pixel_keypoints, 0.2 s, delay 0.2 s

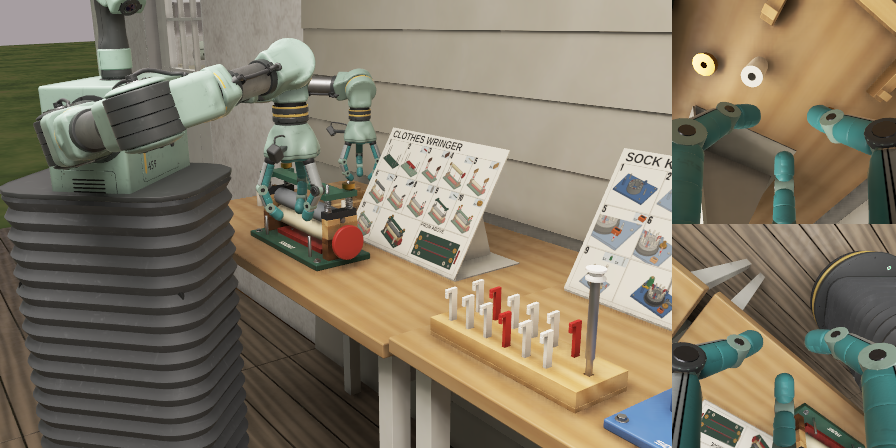R -69 -24 1247, 3 96 28, -72 -17 67, 40, tips 0 -28 146, 24 14 146, -24 14 146. L 67 -136 2006, 2 96 28, -2 -28 96, 44, tips 0 30 146, 26 -15 146, -26 -15 146. Base. Camera 566, -3 -96 -28

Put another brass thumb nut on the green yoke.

R455374500472483499446474501t500500500i500500500m500500500 L544393525535453521555458529t500501500i500499500m500499500 B500500500
